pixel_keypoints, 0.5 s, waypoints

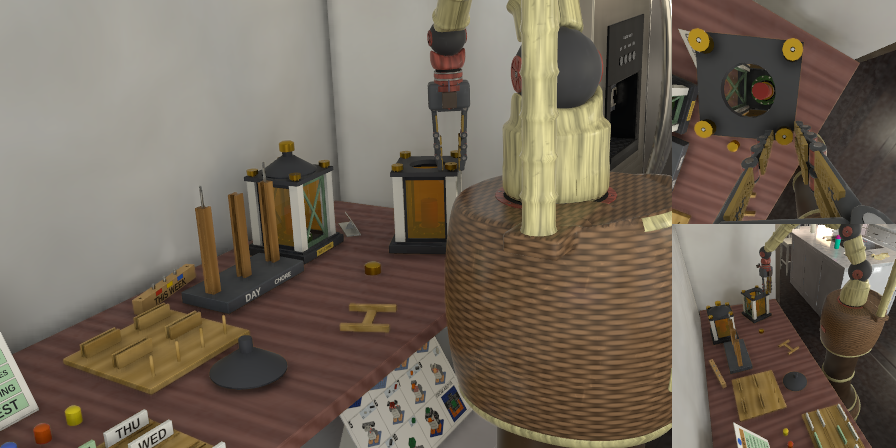R 262 -146 1906, 7 95 31, 99 -4 -11, 34. Base. Camera 697, -7 -95 -31

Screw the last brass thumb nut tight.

R611326500606404499620403501 B500500500
